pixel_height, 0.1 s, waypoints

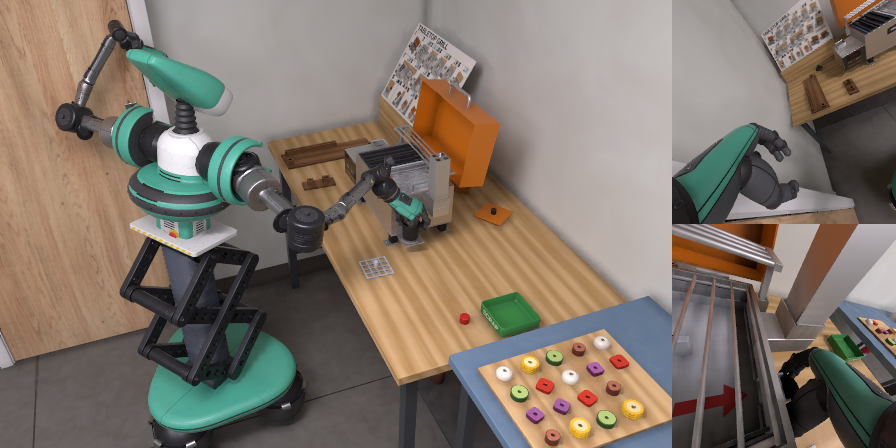R 190 1160 1612, 5 98 21, 95 2 -32, 48, tips 15 14 124, 23 77 125, 6 77 125, -10 43 56, -22 42 51. L -635 863 2090, 0 100 0, -81 0 -59, 35, tips 15 -22 124, 24 -72 126, 6 -72 125, -10 -41 66, -22 -39 60. Base. Camera 1265, -2 58 81, 100 4 0

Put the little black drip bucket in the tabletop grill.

R411224101500500500486t501515498i499493499m500492498r500500500l501499501 L160080402500501500501t499501500i501500500m500500500r500500498l500500500 B500500500
